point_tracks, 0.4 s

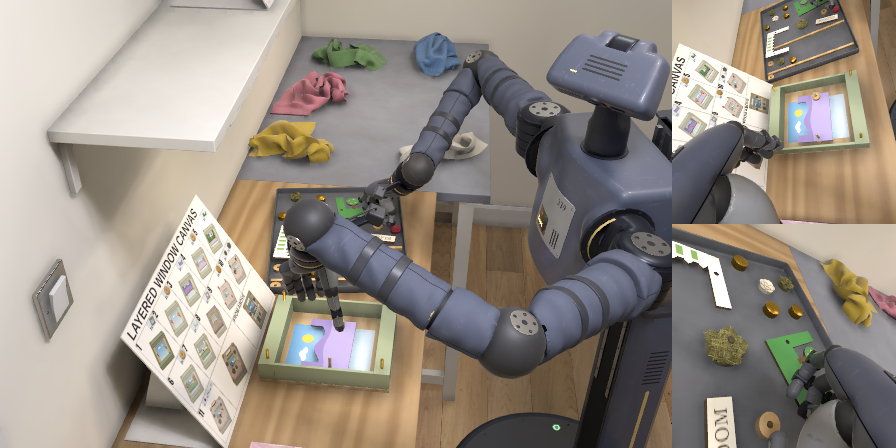R 101 -9 1959, 0 79 61, -67 -45 59, 20, tips 17 23 107, 17 71 108, 6 44 74, -10 40 66, -22 39 59. L -13 133 1275, 21 88 42, 30 35 -89, 96, tips 15 12 123, 21 -106 124, 4 -106 125, -13 -107 122, -28 -104 102. Base. Camera 1165, -2 -81 -59
0: (378.1, 178.9, 1.886)
1: (382.0, 223.1, 1.947)
2: (370.6, 215.8, 1.971)
3: (0.017, 0.023, 0.107)
4: (0.017, 0.071, 0.108)
5: (0.006, 0.044, 0.074)
6: (-0.010, 0.040, 0.066)
7: (-0.022, 0.039, 0.059)
10: (309.9, 240.3, 1.224)
11: (337.7, 322.7, 1.223)
12: (316.3, 290.7, 1.326)
13: (0.015, 0.012, 0.123)
14: (0.021, -0.106, 0.124)
15: (0.004, -0.106, 0.125)
16: (-0.013, -0.107, 0.122)
17: (-0.028, -0.104, 0.102)
base: (0.000, 0.000, 0.000)

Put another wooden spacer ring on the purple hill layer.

0: (378.2, 181.1, 1.886)
1: (383.4, 225.6, 1.945)
2: (371.6, 218.8, 1.969)
5: (0.006, 0.044, 0.075)
10: (309.7, 240.5, 1.224)
11: (337.5, 322.9, 1.223)
12: (316.0, 290.9, 1.326)
